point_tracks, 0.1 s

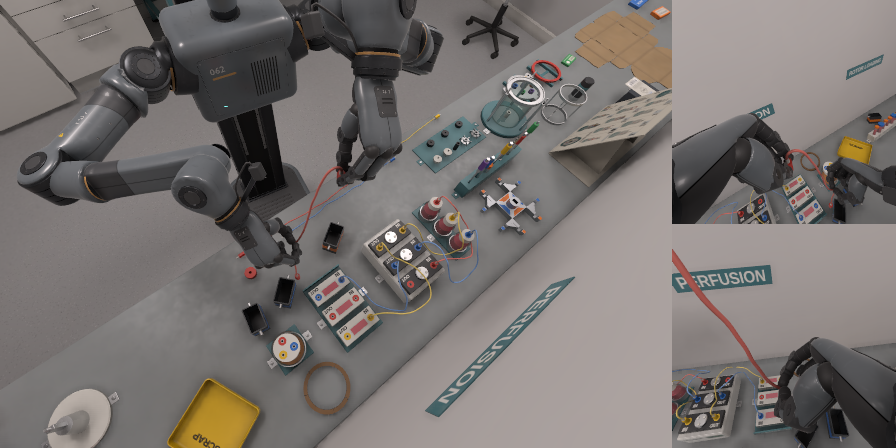R -85 45 655, 50 8 86, 24 94 -23, 0, tips 18 37 108, 24 50 109, 6 45 65, -13 42 58. L 12 -81 488, -41 53 74, -46 -82 33, 0, tips 15 -40 122, 25 -59 126, 6 -45 121, -14 -42 57. Base. Camera 1780, 6 -40 -92
0: (251.3, 243.2, 0.551)
1: (292.8, 240.1, 0.657)
2: (294.8, 249.4, 0.652)
3: (0.018, 0.037, 0.108)
4: (0.024, 0.050, 0.109)
5: (0.006, 0.045, 0.065)
6: (-0.013, 0.042, 0.058)
10: (384.2, 107.7, 0.399)
11: (340.0, 165.1, 0.491)
12: (346.1, 175.2, 0.485)
13: (0.015, -0.040, 0.122)
14: (0.025, -0.059, 0.126)
15: (0.006, -0.045, 0.121)
16: (-0.014, -0.042, 0.057)
base: (0.000, 0.000, 0.000)

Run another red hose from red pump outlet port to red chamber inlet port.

0: (251.3, 243.2, 0.551)
1: (292.4, 238.5, 0.658)
2: (295.2, 251.0, 0.652)
3: (0.017, 0.025, 0.109)
4: (0.025, 0.066, 0.109)
5: (0.006, 0.045, 0.071)
6: (-0.013, 0.041, 0.063)
10: (384.3, 107.7, 0.399)
11: (340.0, 165.1, 0.491)
12: (346.2, 175.1, 0.485)
13: (0.026, -0.083, 0.094)
14: (0.022, -0.023, 0.106)
15: (0.006, -0.028, 0.109)
16: (-0.013, -0.042, 0.057)
